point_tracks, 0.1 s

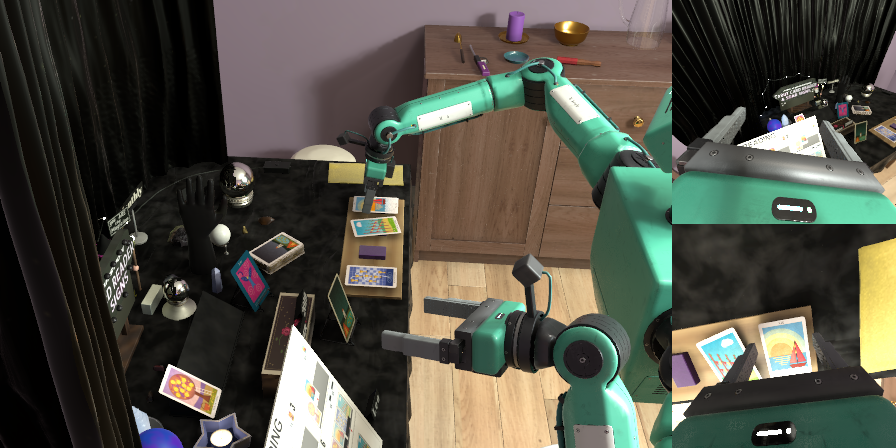R 79 -65 1925, -17 79 59, 9 -58 81, 81. L 94 119 937, -87 -9 49, 50 -25 83, 110. Base. Camera 1857, 0 -81 -58
0: (376.6, 156.2, 1.854)
1: (365.7, 208.5, 1.884)
2: (367.9, 185.9, 1.966)
10: (510.4, 336.9, 0.878)
11: (434.2, 303.4, 0.991)
12: (389.6, 341.3, 0.883)
base: (0.000, 0.000, 0.000)

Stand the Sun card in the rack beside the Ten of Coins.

0: (376.5, 161.0, 1.863)
1: (365.6, 213.0, 1.892)
2: (367.8, 190.3, 1.974)
10: (510.2, 337.1, 0.878)
11: (434.0, 303.5, 0.991)
12: (389.4, 341.5, 0.883)
